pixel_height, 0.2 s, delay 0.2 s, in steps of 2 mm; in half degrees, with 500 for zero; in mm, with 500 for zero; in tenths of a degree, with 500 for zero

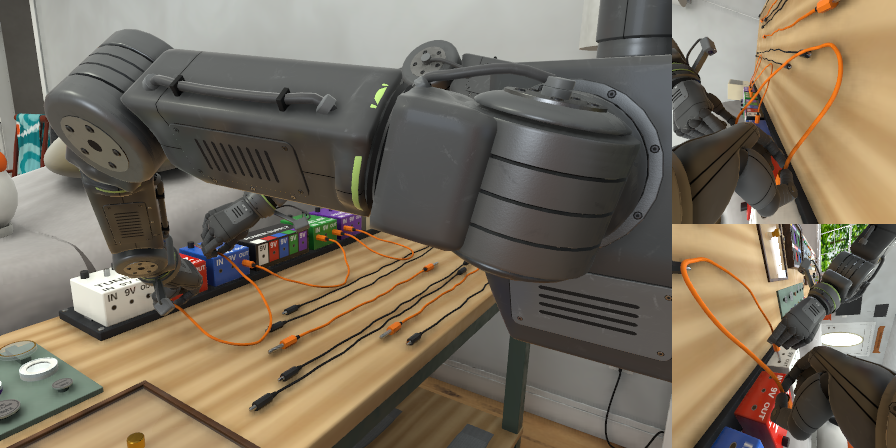R -221 275 860, -51 76 40, -61 0 -79, 0, tips 14 31 90, 16 46 92, 5 37 57, -8 35 50, -18 34 46. L -274 333 764, -47 80 38, -62 0 -78, 0, tips 14 -30 90, 16 -45 92, 6 -37 56, -9 -35 51, -18 -34 46. Base. Camera 1135, 0 25 97, 100 1 0

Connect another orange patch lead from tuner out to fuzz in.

R214254430t500504498i500497499m500500499r500500500l500500500 L167305401498501498500t500497498i500503498m500500500r500500500l500500499 B500500500
